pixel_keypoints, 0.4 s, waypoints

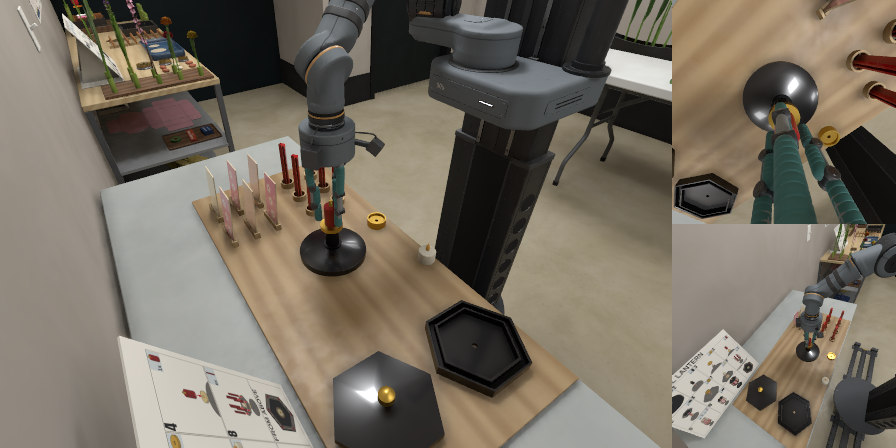R -10 -22 776, 3 78 63, -56 -51 65, 36. Base. Camera 594, -3 -77 -63

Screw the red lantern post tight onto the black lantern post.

R492408500508484521481483479
